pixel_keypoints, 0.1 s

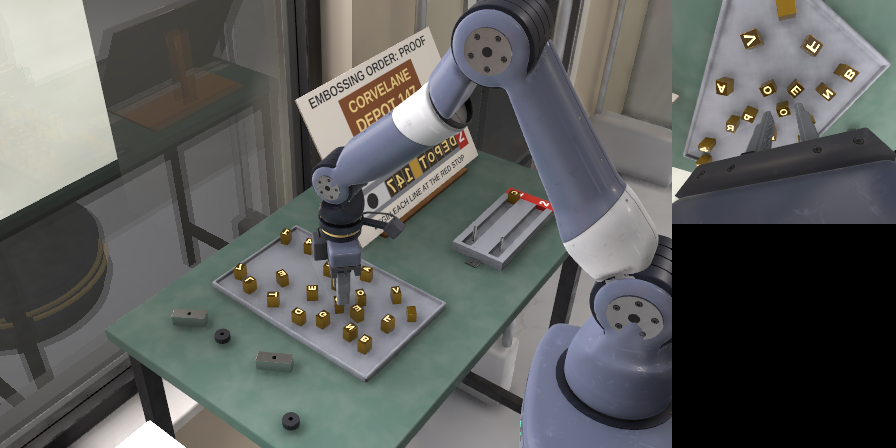R 9 107 1229, 1 80 60, 13 60 -79, 32. Base. Camera 874, -2 -80 -60

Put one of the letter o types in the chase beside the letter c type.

R504510502 B500500500
